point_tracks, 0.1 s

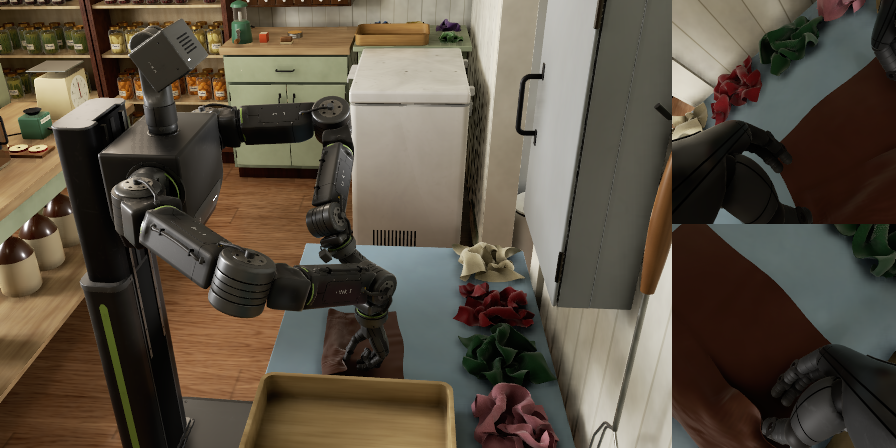R 39 280 1347, -61 69 39, 79 55 28, 19, tips 12 23 105, 20 55 105, 5 55 105, -8 34 53, -18 33 48. L 48 167 1485, -15 89 44, -99 -15 -4, 43, tips 13 -11 105, 20 -67 105, 5 -67 106, -8 -34 56, -18 -33 50. Base. Camera 1675, -3 -88 -47
0: (391.7, 321.9, 1.300)
1: (346.6, 353.7, 1.341)
2: (361.4, 363.1, 1.352)
3: (0.012, 0.023, 0.105)
4: (0.020, 0.055, 0.105)
5: (0.005, 0.055, 0.105)
6: (-0.008, 0.034, 0.053)
7: (-0.018, 0.033, 0.048)
10: (365.2, 250.7, 1.432)
11: (342.4, 294.4, 1.484)
12: (369.9, 298.5, 1.486)
13: (0.013, -0.011, 0.105)
14: (0.020, -0.067, 0.105)
15: (0.005, -0.067, 0.106)
16: (-0.008, -0.034, 0.056)
17: (-0.018, -0.033, 0.050)
base: (0.000, 0.000, 0.000)

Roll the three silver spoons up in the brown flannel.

0: (393.3, 319.5, 1.297)
1: (348.3, 351.9, 1.339)
2: (365.9, 362.1, 1.351)
3: (0.012, 0.019, 0.105)
4: (0.020, 0.060, 0.105)
5: (0.005, 0.059, 0.105)
6: (-0.008, 0.034, 0.055)
7: (-0.017, 0.033, 0.050)
10: (360.8, 250.4, 1.432)
11: (340.3, 295.1, 1.483)
12: (368.0, 298.3, 1.484)
16: (-0.008, -0.034, 0.055)
17: (-0.018, -0.033, 0.049)
